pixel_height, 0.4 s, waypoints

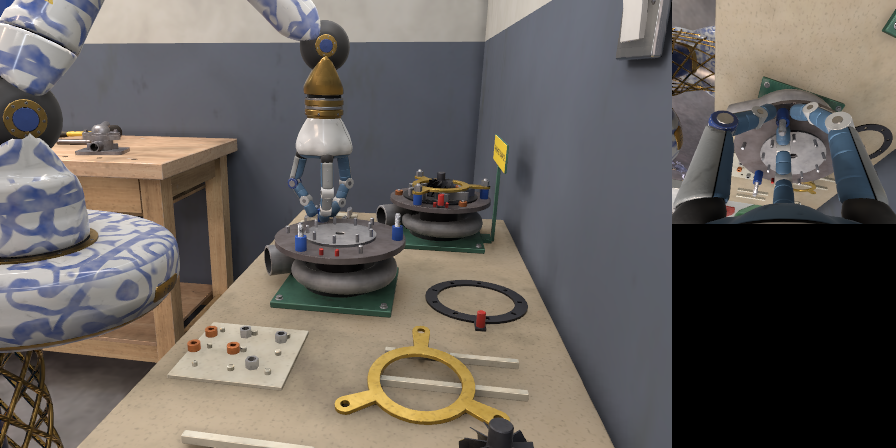R -20 213 806, -1 100 0, 93 1 -36, 20, tips 0 -19 146, 15 8 146, -16 8 146. Base. Camera 317, 0 28 96, 100 -1 0

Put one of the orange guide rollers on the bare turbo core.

R315154197500519500504t500499501i502502501m499502501 B500500500
